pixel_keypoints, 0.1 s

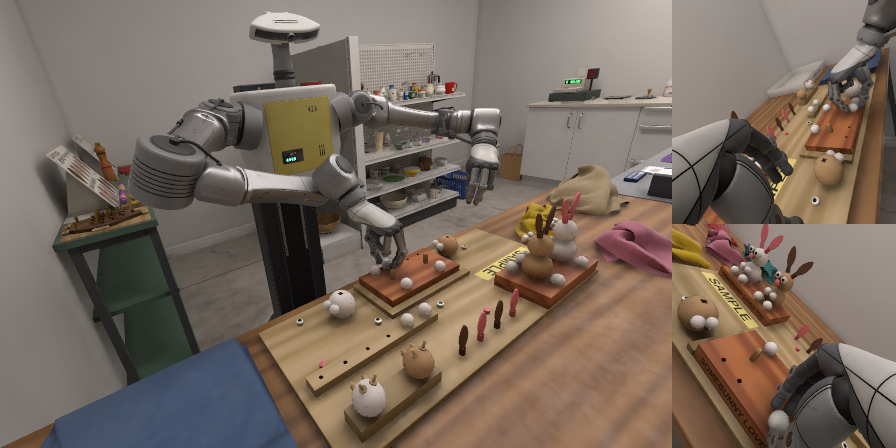R 118 84 737, 13 93 33, 79 10 -60, 21, tips 15 31 134, 26 66 135, 7 69 136, -11 46 60. L 364 -72 853, -13 96 25, 19 -22 96, 44, tips 14 -21 134, 26 -81 135, 7 -81 135, -11 -43 72. Base. Camera 441, -9 -91 -39

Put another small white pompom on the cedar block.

R545468483540540489559545479t499496500i500507500m500505500r500498506 L643391500630456505635461496t500500500i500500500m500500500r500499500 B500500500
